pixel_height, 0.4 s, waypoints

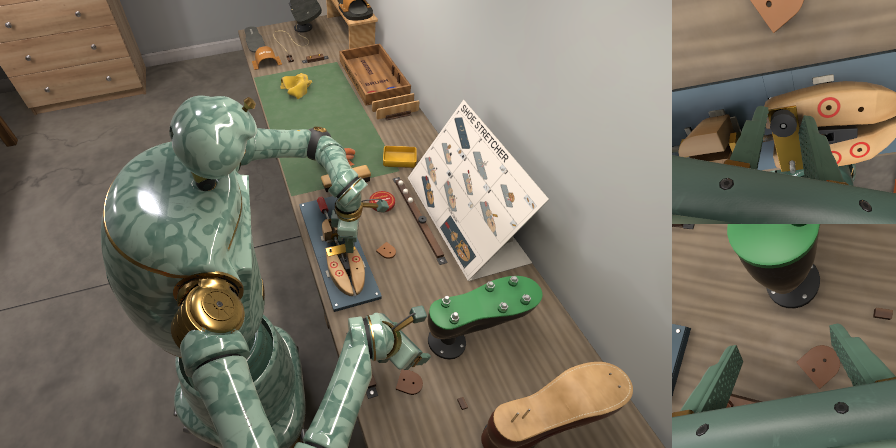R 116 895 441, 45 82 36, 63 0 -78, 84. L -3 949 760, 1 100 0, -13 0 -99, 31. Base. Camera 1015, -3 75 66, 100 4 0

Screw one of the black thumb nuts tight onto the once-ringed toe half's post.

R408341120 L349242066499412500500 B500500500
